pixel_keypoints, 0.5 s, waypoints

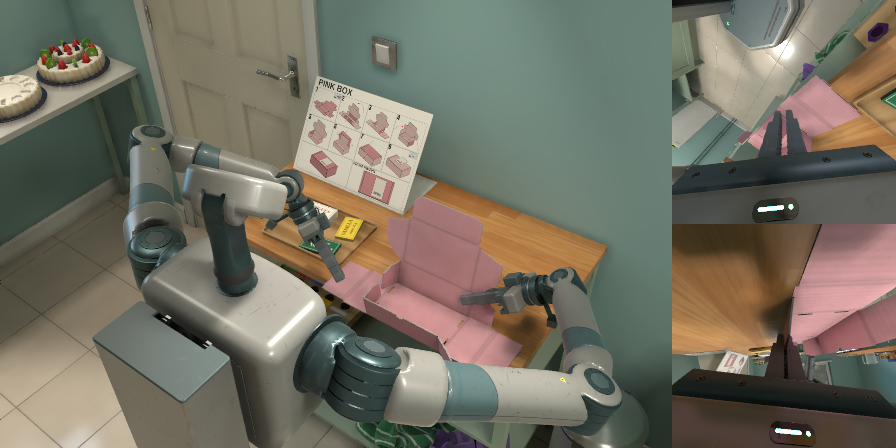R 319 182 1705, -71 17 68, -61 34 -72, 3. L 6 128 1750, 47 85 22, -1 -24 97, 9. Base. Camera 1301, -5 -76 -64

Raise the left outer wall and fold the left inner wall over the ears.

R672603501630609499628613502 L463512523484570522490572519 B500500500
